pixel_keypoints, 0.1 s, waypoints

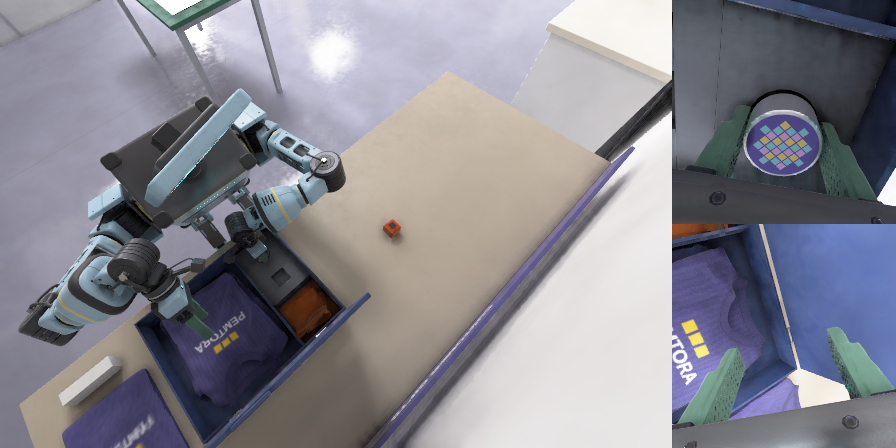R -301 228 706, 42 74 52, 51 28 -82, 70. L -269 102 1085, 6 45 89, -67 -65 37, 55. Base. Camera 1850, -6 -45 -89

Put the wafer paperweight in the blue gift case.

R332598501 L412521501418533500428552503 B500500500
